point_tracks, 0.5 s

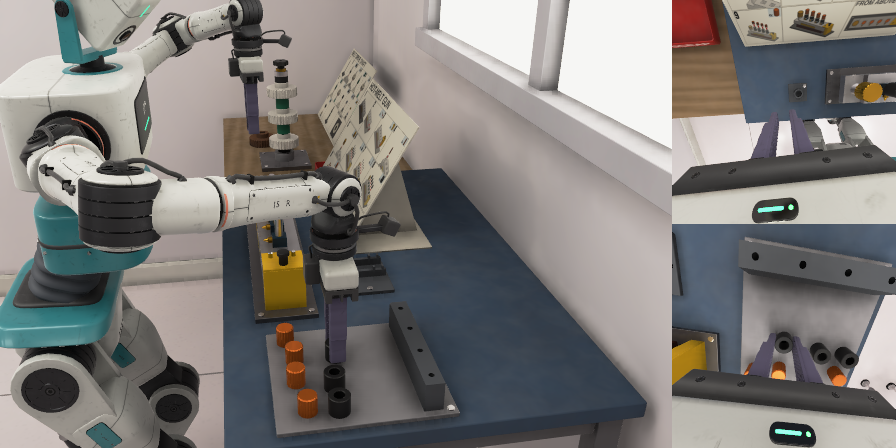R -1 189 1020, 1 91 42, 16 42 -89, 31. L -194 -227 1538, 1 91 42, 24 41 -88, 21. Base. Camera 627, -1 -90 -43
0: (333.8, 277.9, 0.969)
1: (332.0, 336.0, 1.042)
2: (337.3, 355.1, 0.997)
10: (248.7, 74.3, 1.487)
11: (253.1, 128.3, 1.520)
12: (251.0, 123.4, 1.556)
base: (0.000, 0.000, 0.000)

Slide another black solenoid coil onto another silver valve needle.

0: (329.9, 251.1, 0.966)
1: (329.9, 316.5, 1.026)
2: (331.9, 323.6, 1.008)
10: (248.7, 74.3, 1.487)
11: (253.2, 128.2, 1.520)
12: (251.0, 123.4, 1.556)
